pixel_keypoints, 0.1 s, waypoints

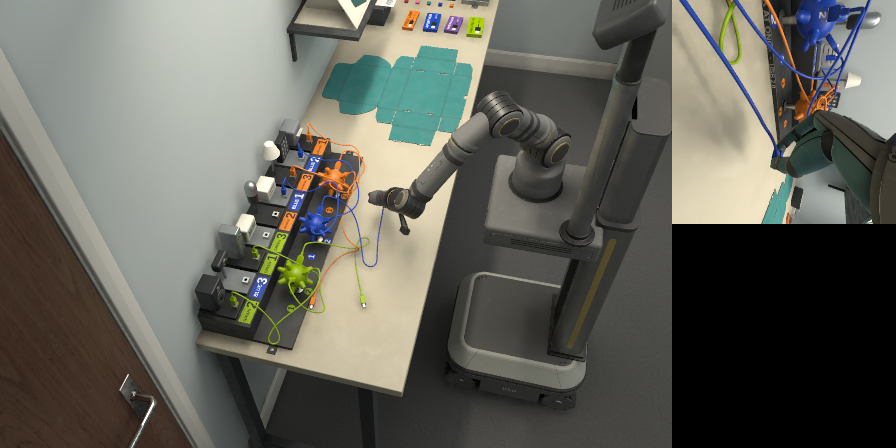R 138 -71 1907, 28 -5 96, -94 -21 26, 1, tips 9 29 104, 14 49 106, 5 37 54. Base. Camera 1491, -7 -64 -77

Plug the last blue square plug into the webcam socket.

R538462498550461499544459498t501509497i501491497m500501499 B499500500
